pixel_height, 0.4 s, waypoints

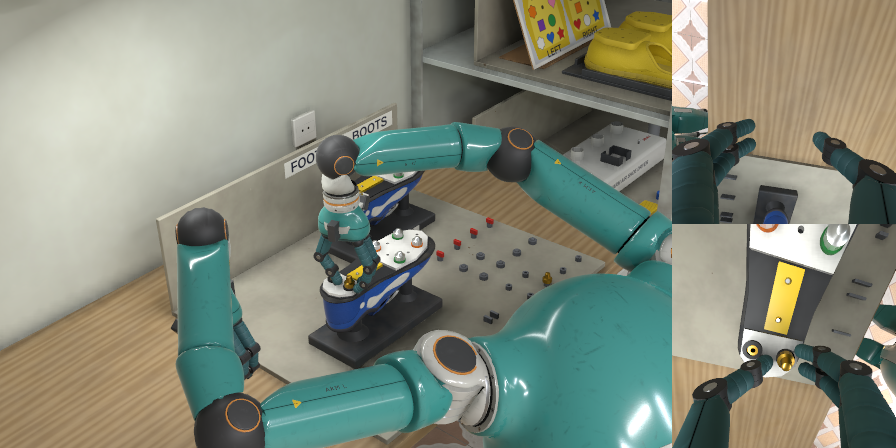R -26 907 1369, 2 100 -1, 90 -2 -43, 25, tips 0 -21 145, 12 19 146, -12 23 147. L -219 899 1138, 1 100 1, -82 0 58, 62, tips 0 40 145, 12 -39 146, -12 -39 147. Base. Camera 1076, -3 50 86, 100 5 0

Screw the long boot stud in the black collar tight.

R347279169500462501496t500501500i500499500m500496500 L222364177500500500501t500500500i500500500m500500500 B500500500
